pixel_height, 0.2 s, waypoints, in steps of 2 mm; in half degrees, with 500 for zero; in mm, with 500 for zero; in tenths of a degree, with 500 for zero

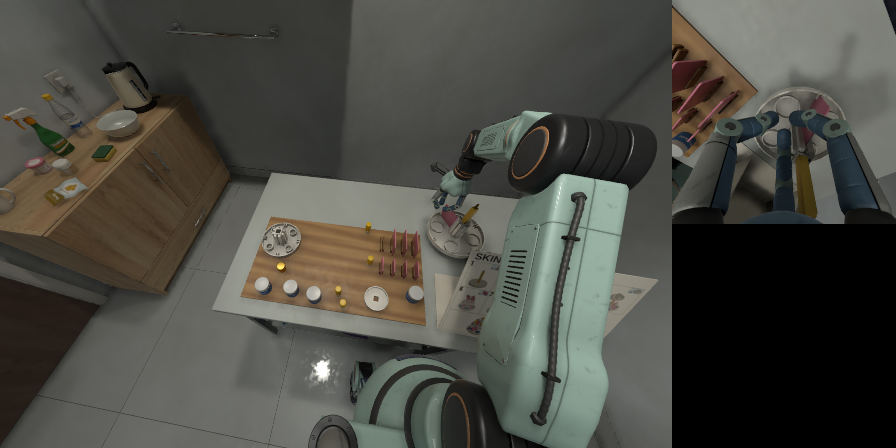R 383 635 509, -4 100 -1, 98 4 18, 15, tips 0 -15 147, 13 8 147, -13 8 147. Base. Camera 1559, 0 83 56, 100 0 0

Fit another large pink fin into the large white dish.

R427210461500514499501t500500500i500500500m501500499 B500500500
